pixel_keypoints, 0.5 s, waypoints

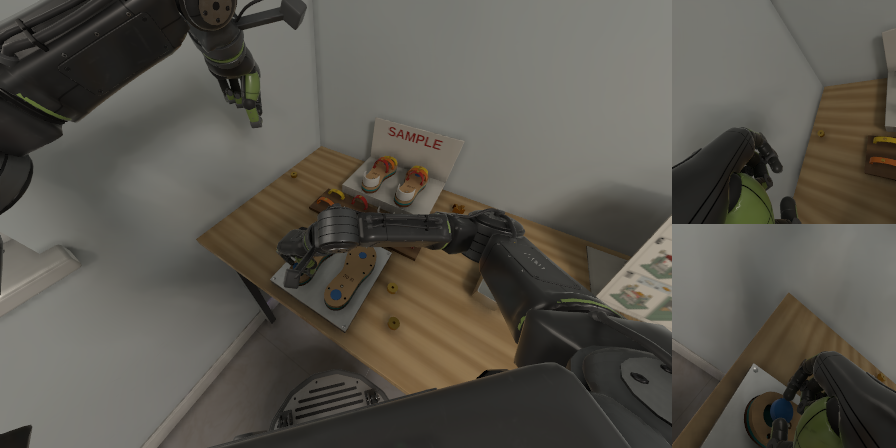R -91 106 546, 1 66 75, -84 -41 37, 11, tips 18 28 107, 18 64 108, 7 44 68, -10 41 60, -22 40 54. L -154 -205 449, 0 66 75, 19 74 -65, 16, tips 17 -25 106, 17 -69 107, 6 -44 74, -10 -40 66, -21 -39 59. Base. Head -11 49. Camera 535, 0 -66 -75

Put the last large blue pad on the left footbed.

R453521512466569512459563507t500501499i501495498m500500499r500500499l500500500 L404235499422353495423340504t499500500i500500500m500500500r500500500l500500500 B500500500
